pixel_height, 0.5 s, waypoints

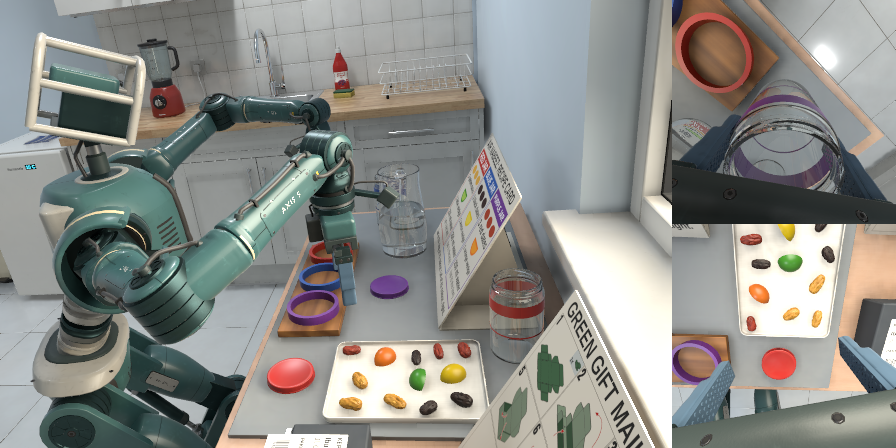R -41 426 773, 0 100 -1, 12 -1 -99, 110. L -86 484 1353, 0 100 0, -38 0 93, 88. Base. Camera 637, -5 39 92, 99 12 0

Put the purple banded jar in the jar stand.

R343277211 L315213169500500500488 B500500500
